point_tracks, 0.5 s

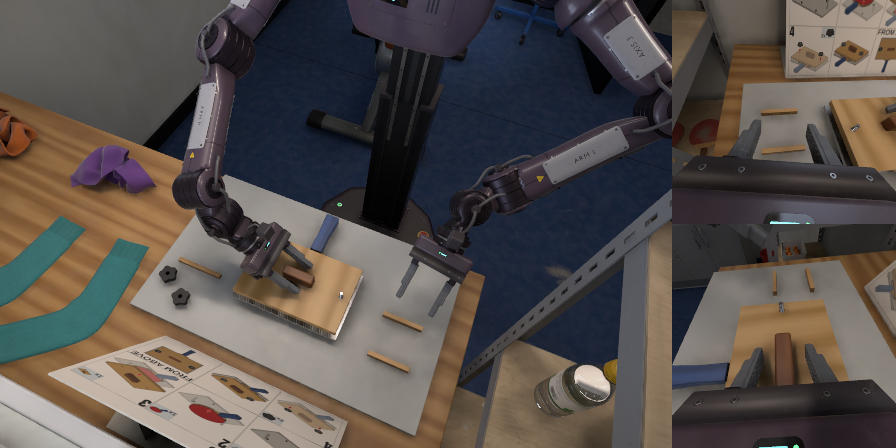R -77 113 914, 71 60 37, -39 77 -50, 55. L 159 151 836, -46 88 13, -84 -48 26, 60. Base. Camera 910, 3 -53 -84
0: (255.8, 242.7, 0.870)
1: (306.6, 261.3, 0.933)
2: (291.4, 290.2, 0.895)
10: (446.1, 246.7, 0.821)
11: (398.3, 289.5, 0.847)
12: (434.4, 310.7, 0.826)
base: (0.000, 0.000, 0.000)

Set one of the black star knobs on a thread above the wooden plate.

0: (252.4, 237.7, 0.857)
1: (304.0, 257.8, 0.919)
2: (287.7, 286.7, 0.881)
10: (446.1, 246.7, 0.821)
11: (398.2, 289.5, 0.847)
12: (434.3, 310.7, 0.826)
